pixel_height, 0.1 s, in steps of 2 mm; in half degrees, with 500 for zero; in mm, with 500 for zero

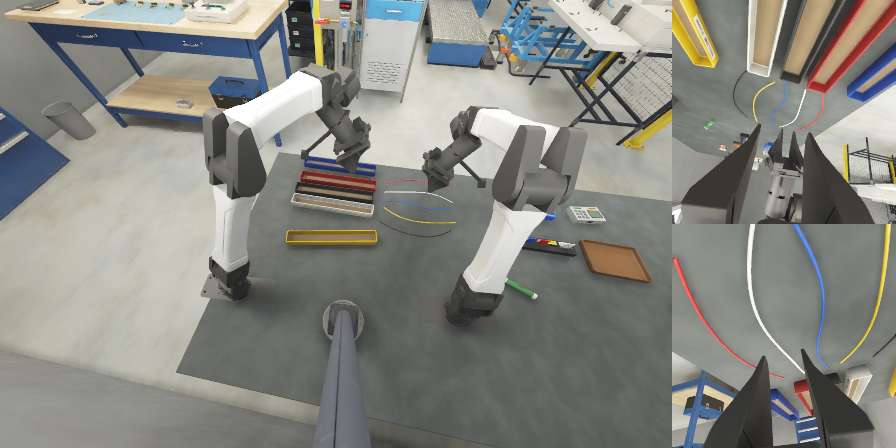R 324 576 511, -43 90 6, -27 -6 -96, 34. L 49 472 502, 59 80 -9, 11 4 99, 45. Camera 1431, 0 85 53, 100 0 0

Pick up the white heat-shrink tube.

R430185426503492502500 L354163481502505497500
